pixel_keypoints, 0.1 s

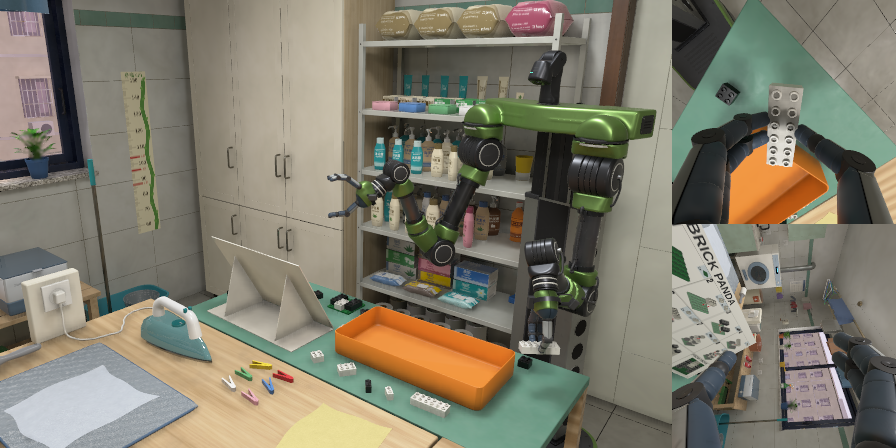R -11 -89 1788, -95 9 -30, 0 -96 -29, 106, tips 0 -63 146, 12 61 147, -12 61 147. L 527 310 1410, -1 96 29, -7 29 -95, 25, tips 0 19 144, 12 -23 146, -12 -22 147. Base. Camera 840, 0 -96 -29

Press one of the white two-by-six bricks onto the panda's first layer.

R529454502495483501495433503t500500500i500500500m500500500 L706613502702681506699672496t500471486i500526490m500527489 B509469500
